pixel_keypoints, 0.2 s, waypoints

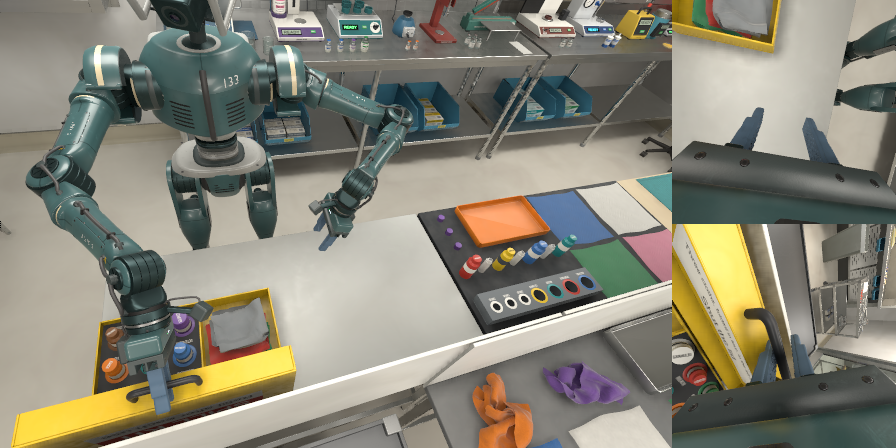R -274 280 555, 15 99 9, 29 4 -96, 20. L -41 36 951, -44 61 65, -25 -78 57, 56. Base. Camera 961, 13 -62 -77

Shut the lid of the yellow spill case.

R313649497330747496326765505 L504475500481501500487534500 B500500500
